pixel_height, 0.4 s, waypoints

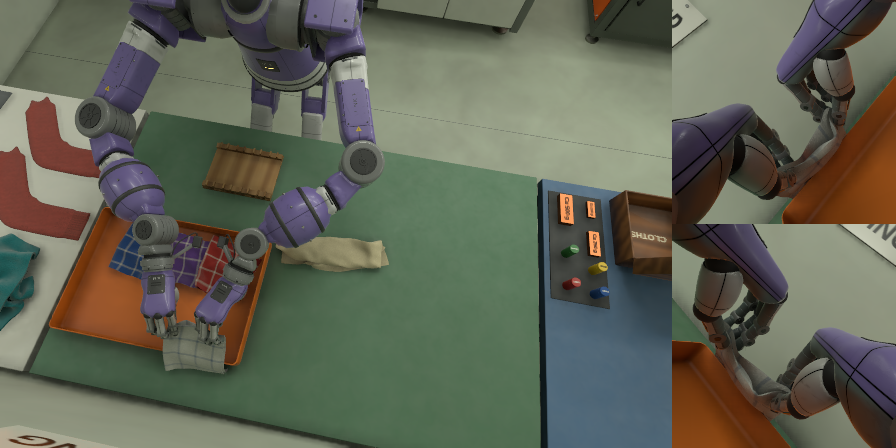R -348 868 101, -5 82 -58, 21 -56 -81, 0, tips 16 38 125, 22 53 126, 4 53 126, -13 47 122. L -256 868 94, -15 81 -56, 49 55 68, 2, tips 16 -41 123, 21 -57 125, 4 -58 125, -13 -52 121. Base. Camera 971, 2 93 38, 100 -2 0

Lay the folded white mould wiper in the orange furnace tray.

R182317060501500500500t501517494i499488495m500495497r500501500 L221320061501500500498t500491497i499506498m501504498r500500500 B500500500
